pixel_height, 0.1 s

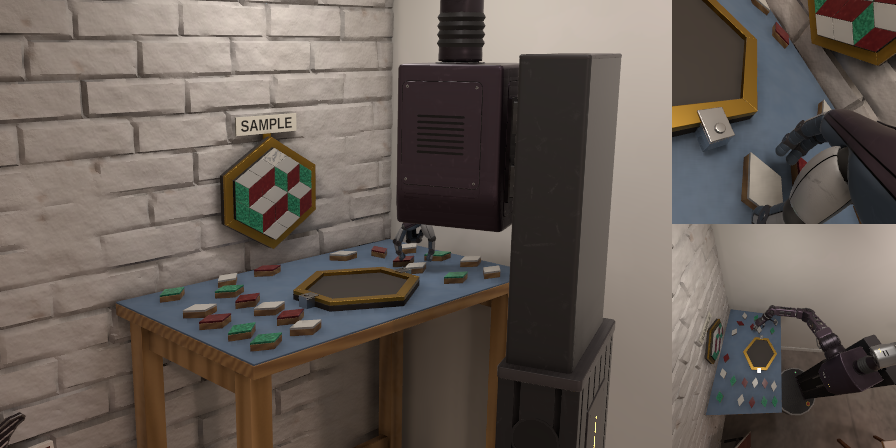R 177 456 1768, 0 100 0, -95 0 31, 48, tips 13 9 104, 20 70 105, 5 70 105, -8 34 56, -18 33 50. Base. Camera 494, 0 21 98, 100 0 0

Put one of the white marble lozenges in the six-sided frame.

R415259028500499500494t500505500i500495500m500495500r500500500l500500500
